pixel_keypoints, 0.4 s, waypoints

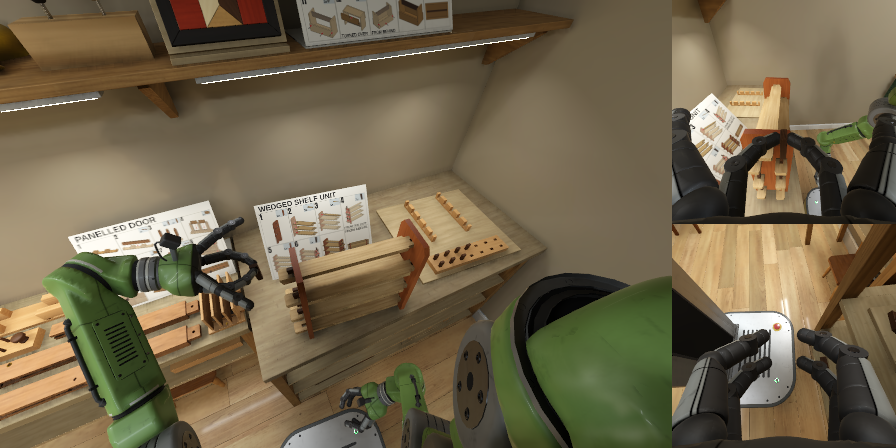R 43 612 820, -67 64 38, -31 -70 64, 30, tips 18 -23 146, 18 23 146, -18 23 146, -18 -23 146. L -170 76 504, 92 -7 38, 31 70 -64, 126, tips 18 102 130, 18 -101 130, -18 -10 146, -18 10 146. Base. Head -18 48. Camera 1662, 0 -67 -74

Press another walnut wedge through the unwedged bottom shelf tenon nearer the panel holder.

R539759499514791503509769496t500499500i500500500m500500500r500499500 L361594602t500499500i500500500m500513494r500485493 B500501500
